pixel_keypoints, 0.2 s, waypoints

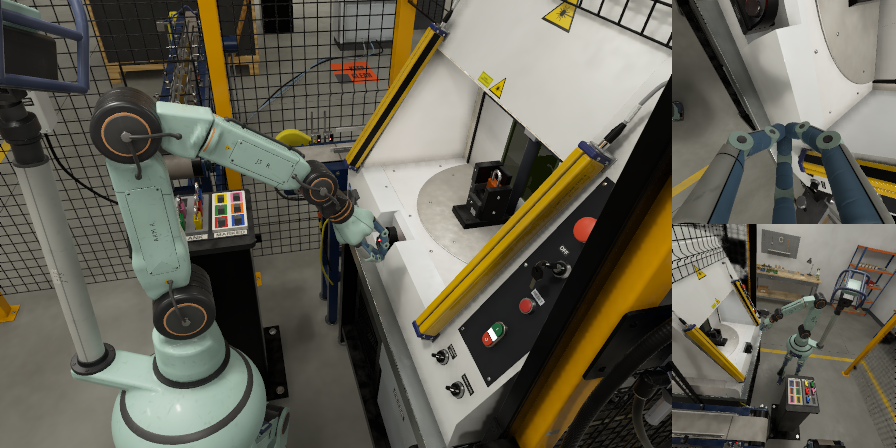R 98 67 1034, 55 60 58, 69 8 -72, 0, tips 0 -6 147, 7 5 147, -7 5 147. Base. Camera 929, 2 -77 -64

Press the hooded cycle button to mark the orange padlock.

R509490530534533526540533527t500504498i496497498m505497497 B500500500
